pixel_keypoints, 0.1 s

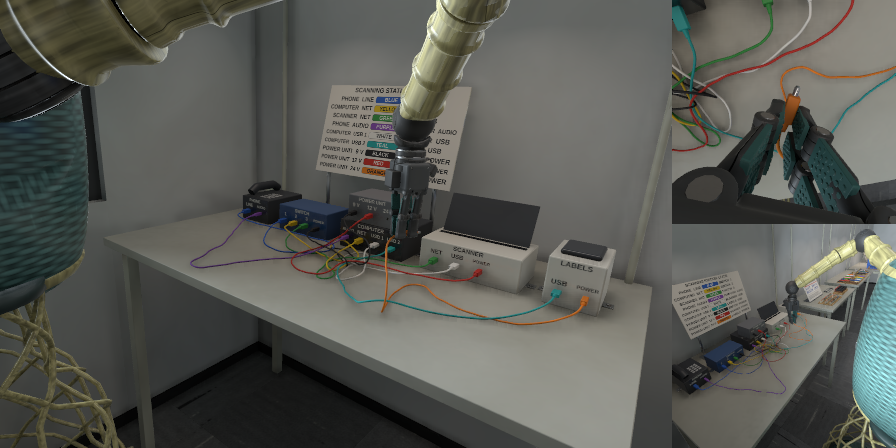R 149 9 943, -4 96 27, 37 27 -89, 11. Base. Camera 1188, 4 -96 -27

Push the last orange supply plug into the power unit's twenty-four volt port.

R558416559552491551557494564 B500500500
